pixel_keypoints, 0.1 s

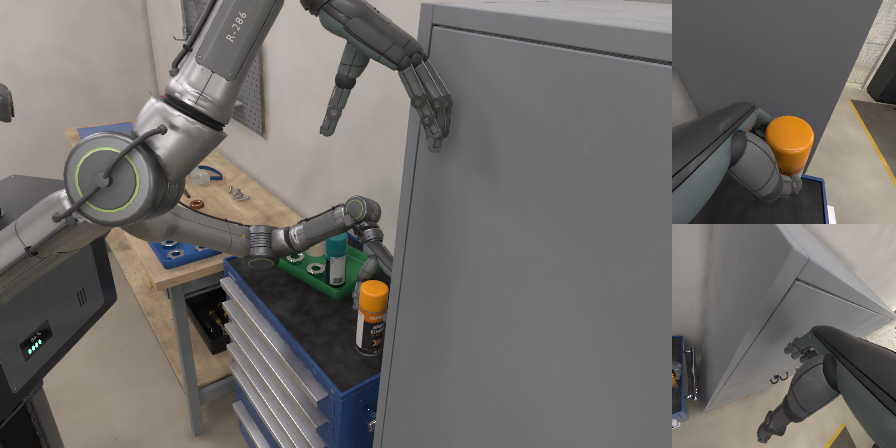R 57 -121 614, -4 88 48, 98 12 -14, 114, tips 18 -13 147, 25 124 148, 5 125 149, -15 125 145, -33 123 122. L 86 199 1113, -33 94 -9, -87 -26 42, 59, tips 17 -17 148, 25 -93 149, 5 -94 150, -15 -88 144, -32 -89 130. Camera 883, 3 -88 -48

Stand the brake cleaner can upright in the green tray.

R551210500492352501595366500 L552536537526601531551612541t502477497i499513499m500509499r500500500l500500500
